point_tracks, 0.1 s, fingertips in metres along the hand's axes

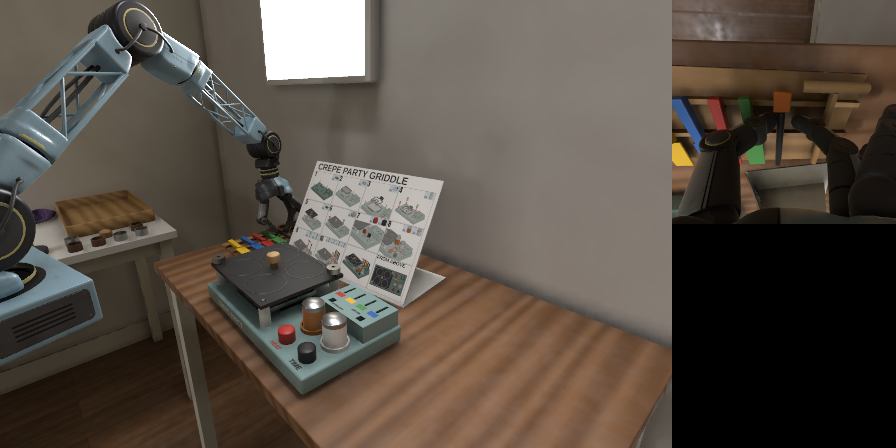R -185 15 1301, 14 94 30, 79 -29 54, 19, tips 0 -22 175, 30 125 157, 0 20 178, -30 122 159. Base. Camera 484, -3 -94 -34
0: (272.6, 192.7, 1.265)
1: (274.3, 229.2, 1.291)
2: (284.5, 225.7, 1.312)
3 thumb: (0.000, -0.022, 0.175)
4 index: (0.030, 0.125, 0.157)
5 middle: (0.000, 0.020, 0.178)
6 ring: (-0.030, 0.122, 0.159)
base: (0.000, 0.000, 0.000)

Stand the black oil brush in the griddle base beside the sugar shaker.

0: (272.6, 193.2, 1.265)
1: (274.6, 229.6, 1.291)
2: (284.3, 226.2, 1.312)
3 thumb: (0.000, -0.020, 0.176)
5 middle: (0.000, 0.017, 0.178)
6 ring: (-0.030, 0.125, 0.156)
